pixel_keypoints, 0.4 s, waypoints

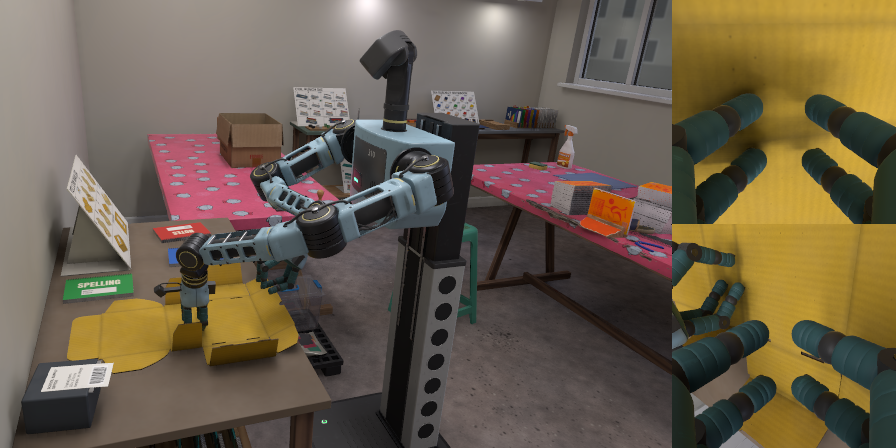R -176 153 1365, -64 77 4, 68 54 49, 12, tips 18 -16 129, 19 12 128, -19 12 128, -19 -13 128. L -355 243 1348, -16 82 55, -32 -57 75, 23, tips 19 19 131, 19 -20 131, -19 -18 131, -19 19 131. Base. Camera 729, 6 -94 -34

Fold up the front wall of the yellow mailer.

R477546516442593515449601513t500496503i500507503m500507503r500494503 L359597502358639506360662500t500500499i500490503m500480503r500500500 B500500500
